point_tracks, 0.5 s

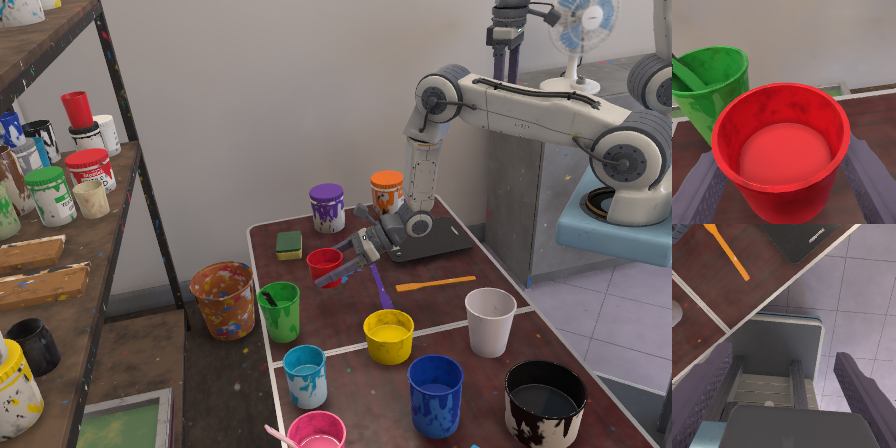R 355 -275 1177, 9 86 50, 53 -46 71, 80. L -39 107 1245, -86 49 12, -15 -48 86, 70. Camera 1478, -9 -86 -50
0: (507.8, 32.8, 1.118)
1: (496.2, 99.0, 1.142)
2: (511.4, 85.0, 1.213)
10: (364.7, 244.9, 1.230)
11: (315.2, 260.2, 1.283)
12: (320.1, 282.6, 1.206)

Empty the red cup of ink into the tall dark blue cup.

0: (507.9, 32.7, 1.118)
1: (496.2, 98.9, 1.142)
2: (511.5, 84.9, 1.213)
10: (380.6, 248.2, 1.143)
11: (325.7, 276.0, 1.160)
12: (346.4, 297.2, 1.092)
